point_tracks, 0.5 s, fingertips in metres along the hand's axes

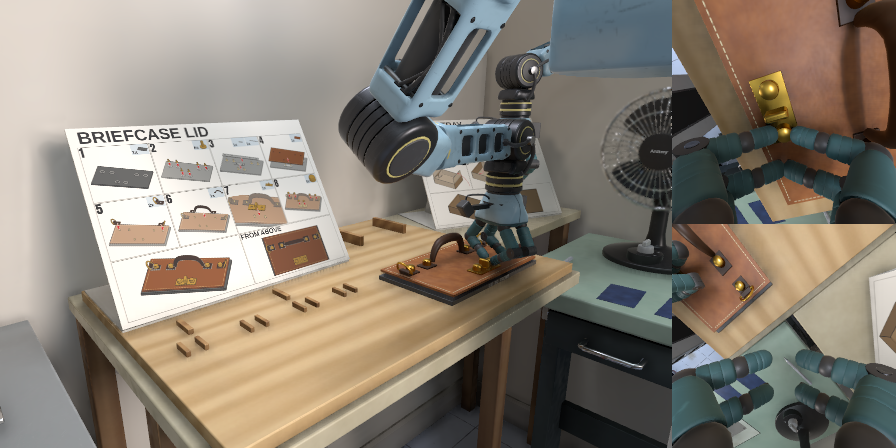R 362 -86 957, 1 97 26, -6 -25 97, 19, tips 19 -17 109, 19 18 109, -19 18 109, -19 -18 109. L 285 74 809, 1 97 25, -40 -23 89, 9, tips 19 13 108, 19 -13 108, -19 -6 108, -19 6 108. Base. Camera 314, -1 -97 -26
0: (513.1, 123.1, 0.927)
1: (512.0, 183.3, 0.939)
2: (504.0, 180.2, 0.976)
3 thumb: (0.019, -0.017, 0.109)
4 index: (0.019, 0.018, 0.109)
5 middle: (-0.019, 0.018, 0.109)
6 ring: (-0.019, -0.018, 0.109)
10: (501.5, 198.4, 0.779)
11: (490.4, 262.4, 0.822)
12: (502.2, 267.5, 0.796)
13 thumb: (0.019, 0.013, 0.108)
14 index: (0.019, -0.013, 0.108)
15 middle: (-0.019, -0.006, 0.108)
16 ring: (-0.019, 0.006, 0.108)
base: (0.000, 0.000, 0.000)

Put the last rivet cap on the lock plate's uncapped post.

0: (513.0, 123.1, 0.927)
1: (512.0, 183.3, 0.939)
2: (504.0, 180.2, 0.976)
5 middle: (-0.019, 0.017, 0.109)
10: (501.8, 197.2, 0.778)
11: (490.7, 261.4, 0.821)
12: (502.3, 266.4, 0.796)
13 thumb: (0.019, 0.014, 0.109)
16 ring: (-0.019, 0.008, 0.108)
